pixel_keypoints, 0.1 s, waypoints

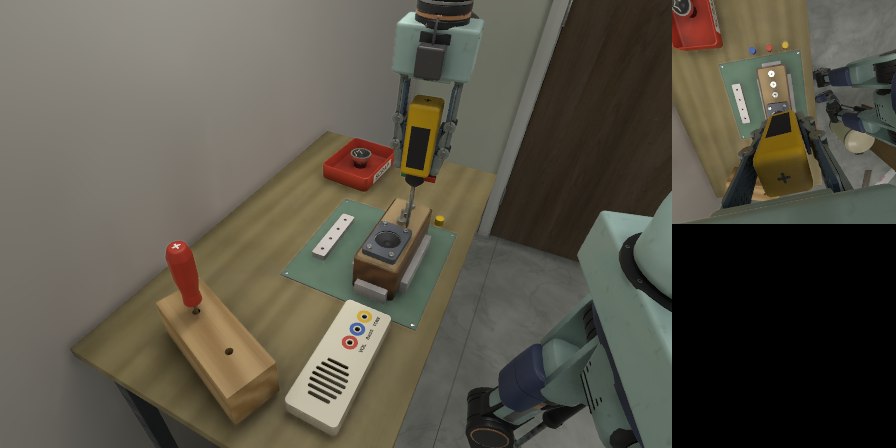R 122 -101 594, -2 77 64, 93 25 -27, 41. Camera 525, 2 -77 -64

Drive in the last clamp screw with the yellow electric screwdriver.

R582262503555380502586392503
